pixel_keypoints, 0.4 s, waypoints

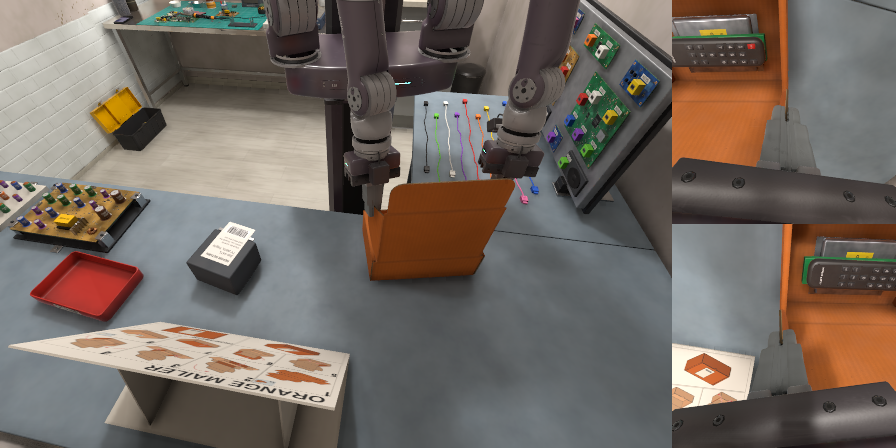R 74 -33 646, 7 80 59, 96 -22 18, 2. L 329 -47 656, -2 80 59, 99 10 -11, 2. Base. Camera 659, -2 -66 -75

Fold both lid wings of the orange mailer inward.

R553393504542474508550475500 L658387497649466503642468495 B500500500
